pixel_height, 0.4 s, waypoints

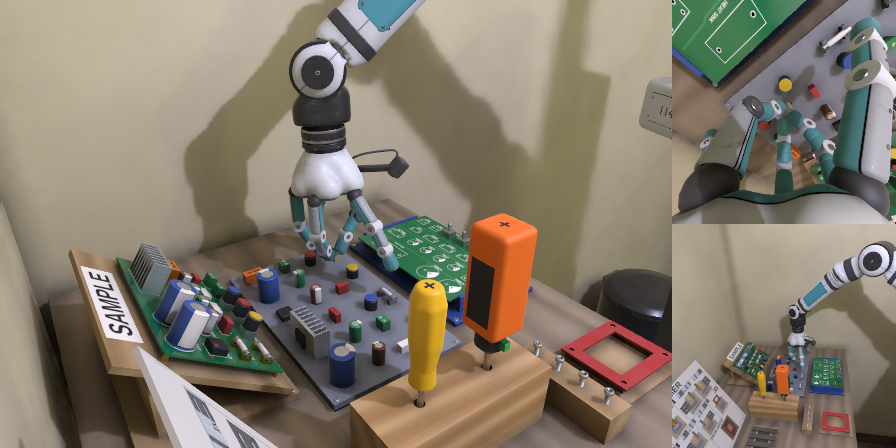R -15 374 660, 4 100 -7, -85 0 -53, 8, tips 0 -11 146, 98 -32 141, 7 10 146, -7 10 146, -98 -32 141. Base. Camera 420, -1 45 89, 100 3 0

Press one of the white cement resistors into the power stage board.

R403224055500500500492t500510494i494502503m495493495r505492495l506502503 B500500500
